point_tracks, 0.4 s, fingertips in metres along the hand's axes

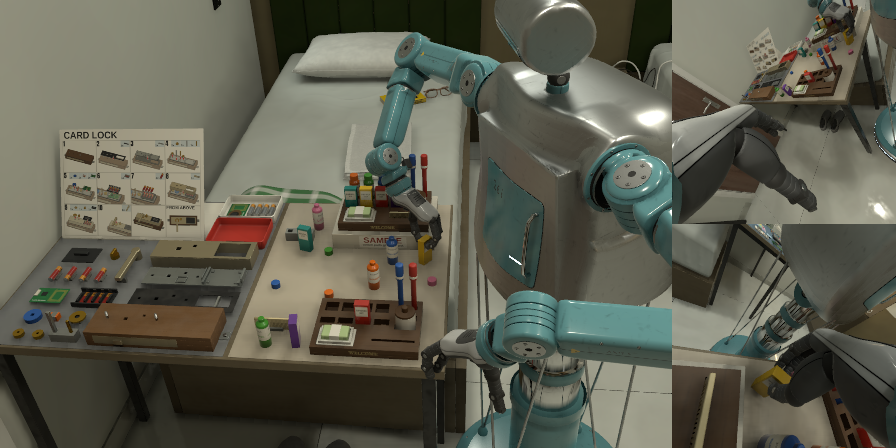R 214 39 1689, 10 83 55, 71 33 -62, 20, tips 15 30 124, 24 65 125, 7 64 125. L 198 247 1060, 9 83 56, 72 33 -61, 96, tips 15 12 123, 21 -106 124, 4 -106 125. Base. Camera 1854, -9 -83 -55
0: (422.2, 197.0, 1.622)
1: (417.2, 236.2, 1.701)
2: (430.1, 241.9, 1.676)
3 thumb: (0.015, 0.030, 0.124)
4 index: (0.024, 0.065, 0.125)
5 middle: (0.007, 0.064, 0.125)
10: (466.5, 326.6, 0.993)
11: (497.9, 404.1, 1.025)
12: (434.2, 367.7, 1.095)
13 thumb: (0.015, 0.012, 0.123)
14 index: (0.021, -0.106, 0.124)
15 middle: (0.004, -0.106, 0.125)
base: (0.000, 0.000, 0.000)

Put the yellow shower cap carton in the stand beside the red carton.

0: (422.1, 197.3, 1.623)
1: (420.0, 237.7, 1.696)
2: (426.9, 240.8, 1.683)
3 thumb: (0.015, 0.032, 0.124)
4 index: (0.024, 0.058, 0.125)
5 middle: (0.007, 0.059, 0.126)
10: (466.4, 326.5, 0.993)
11: (497.8, 404.0, 1.025)
12: (434.1, 367.6, 1.095)
